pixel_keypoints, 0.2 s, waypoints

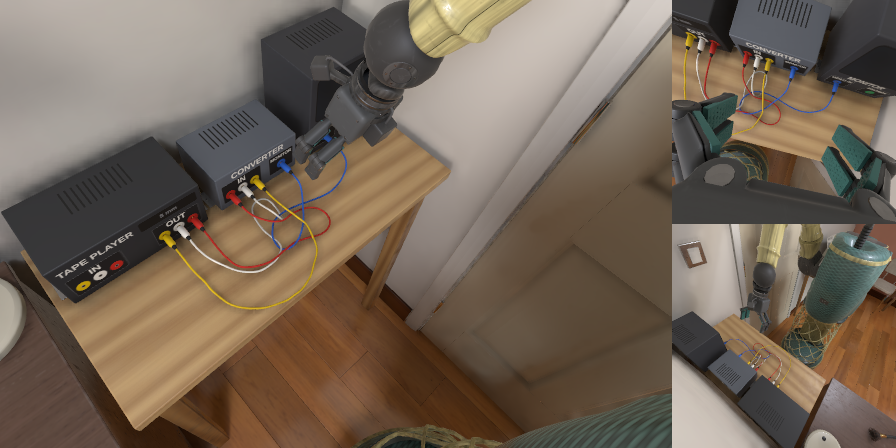R -2 -120 649, -33 30 89, 72 -54 44, 112. Camera 679, 9 -53 -84

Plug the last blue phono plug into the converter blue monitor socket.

done
